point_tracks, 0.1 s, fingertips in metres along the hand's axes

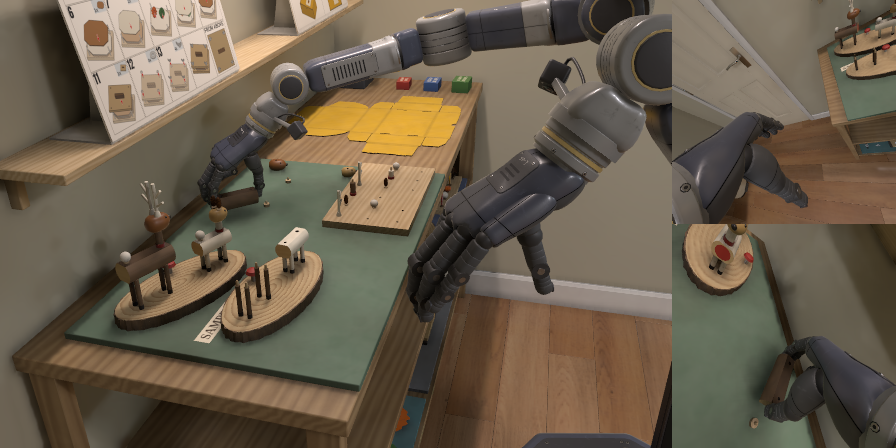R -191 -53 1255, -6 80 60, -89 23 -40, 75, tips 15 2 125, 23 92 126, 6 92 126, -10 40 60, -21 39 54. L 134 59 605, 4 89 46, 99 -9 9, 96, tips 15 12 123, 21 -106 124, 4 -106 125, -13 -107 122, -28 -104 102. Base. Camera 565, -3 -89 -45
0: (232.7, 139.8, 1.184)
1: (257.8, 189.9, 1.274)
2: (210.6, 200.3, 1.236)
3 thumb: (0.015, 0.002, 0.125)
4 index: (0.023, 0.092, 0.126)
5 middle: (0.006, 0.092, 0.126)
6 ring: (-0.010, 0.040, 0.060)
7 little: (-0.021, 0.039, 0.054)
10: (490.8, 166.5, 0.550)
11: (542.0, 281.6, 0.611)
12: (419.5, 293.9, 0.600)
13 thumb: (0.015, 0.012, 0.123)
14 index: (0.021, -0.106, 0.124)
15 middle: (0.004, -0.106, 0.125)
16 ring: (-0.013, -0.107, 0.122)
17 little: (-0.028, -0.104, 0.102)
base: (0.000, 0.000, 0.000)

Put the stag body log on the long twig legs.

0: (235.6, 139.3, 1.173)
1: (259.8, 191.3, 1.257)
2: (218.0, 197.9, 1.235)
3 thumb: (0.015, 0.021, 0.124)
4 index: (0.023, 0.083, 0.126)
5 middle: (0.006, 0.081, 0.125)
6 ring: (-0.010, 0.040, 0.058)
7 little: (-0.021, 0.039, 0.053)
10: (490.8, 166.5, 0.550)
11: (542.0, 281.7, 0.610)
12: (419.4, 294.0, 0.600)
